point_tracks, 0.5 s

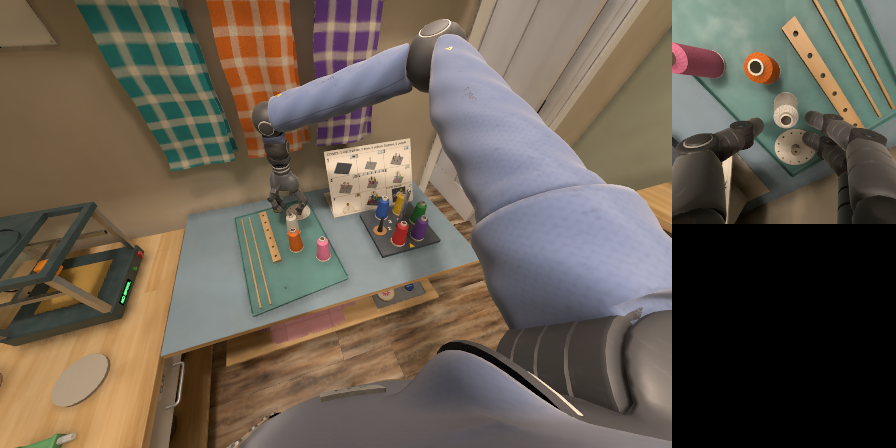R -184 -61 894, 1 68 73, -95 -22 22, 52, tips 0 -38 176, 15 36 178, -15 36 178. Base. Camera 762, 0 -68 -73
0: (283.7, 183.3, 0.807)
1: (297.2, 209.6, 0.887)
2: (280.9, 205.9, 0.902)
3: (0.000, -0.038, 0.176)
4: (0.015, 0.036, 0.178)
5: (-0.015, 0.036, 0.178)
base: (0.000, 0.000, 0.000)

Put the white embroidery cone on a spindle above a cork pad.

0: (285.6, 193.7, 0.841)
1: (298.3, 218.1, 0.921)
2: (282.6, 214.3, 0.937)
4: (0.015, 0.037, 0.178)
